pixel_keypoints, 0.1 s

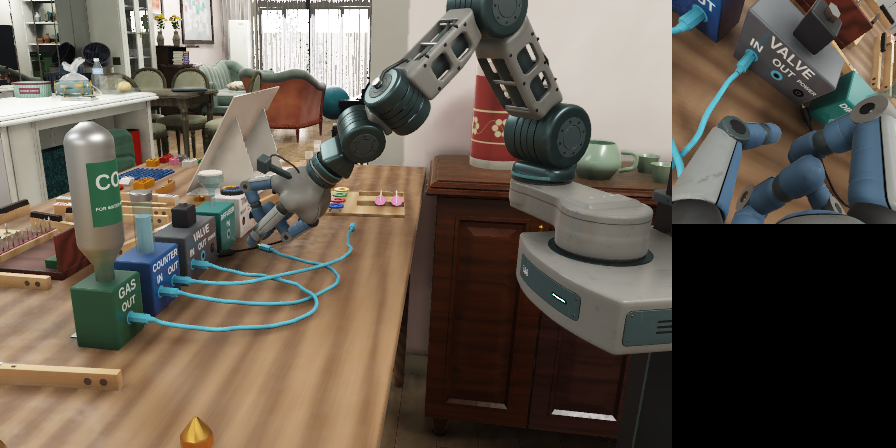R -133 20 1024, -66 62 43, 32 -28 91, 19, tips 0 -18 158, 21 0 125, 0 20 158, 23 0 99. Base. Camera 380, 0 -96 -29

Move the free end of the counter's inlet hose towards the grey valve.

R467450500418520499429509503t500500500i500500500m500500500r500500499 B500500500
